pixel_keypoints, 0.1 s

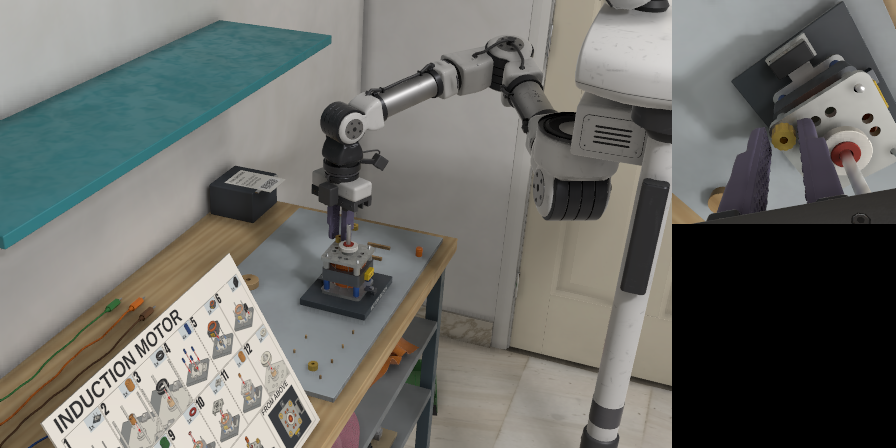R 7 20 1700, -3 89 45, 71 33 -61, 21. Base. Camera 1733, 2 -89 -46

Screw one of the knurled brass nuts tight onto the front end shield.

R505428500492508501514521499 B500500500
